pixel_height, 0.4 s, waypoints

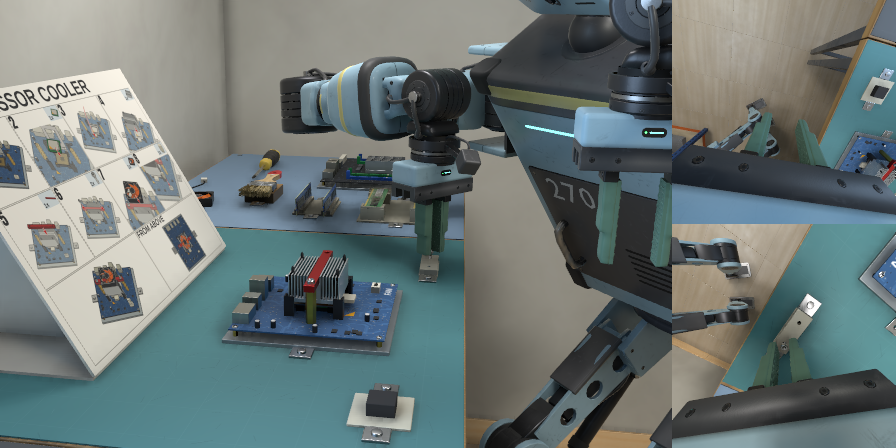R 135 316 997, 0 100 -1, -80 0 -60, 15. L 261 200 619, 0 100 0, -99 0 16, 34. Base. Camera 348, 0 28 96, 100 -1 0

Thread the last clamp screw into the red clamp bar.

R430245029 L632248148 B500500500
